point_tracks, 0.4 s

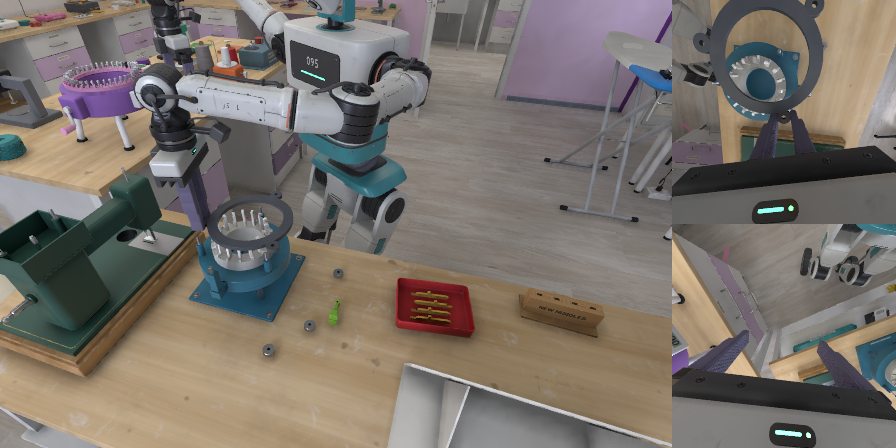R -453 -391 1057, -1 77 64, 66 49 -57, 128. L -272 -10 702, -1 77 64, -3 64 -77, 24. Base. Camera 685, 2 -77 -64
0: (174.0, 50.5, 0.980)
1: (175.2, 87.0, 1.099)
2: (195.8, 100.6, 1.015)
10: (183.9, 166.0, 0.626)
11: (196.0, 225.1, 0.686)
12: (203.1, 211.5, 0.719)
base: (0.000, 0.000, 0.000)

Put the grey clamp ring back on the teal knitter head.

0: (173.9, 50.2, 0.980)
1: (175.1, 86.9, 1.099)
2: (195.7, 100.4, 1.014)
10: (173.7, 173.3, 0.674)
11: (188.7, 224.3, 0.743)
12: (190.7, 218.4, 0.758)
